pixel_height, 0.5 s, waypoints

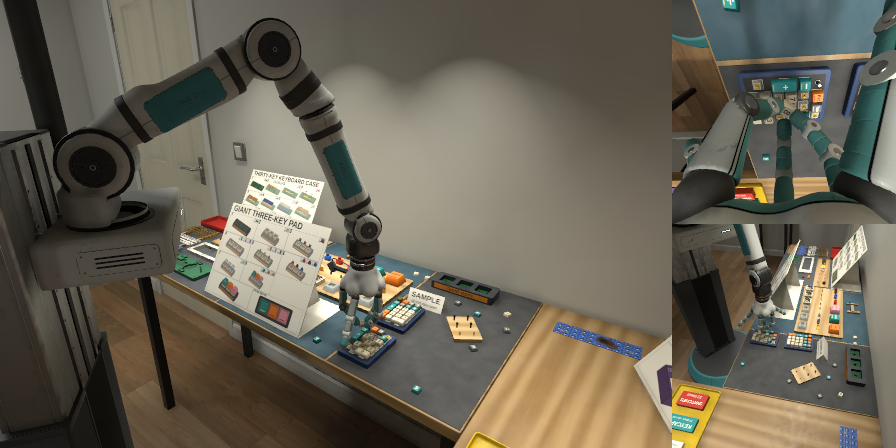R 54 566 862, 0 100 0, 99 0 -11, 13, tips 0 -14 146, 111 -36 131, 8 12 147, -9 12 146, -109 -36 132. Base. Camera 644, -1 34 94, 100 2 0

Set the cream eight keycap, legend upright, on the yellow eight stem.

R373327061500430500498t500500500i500500500m499498499r500501500l498499498 B500500500
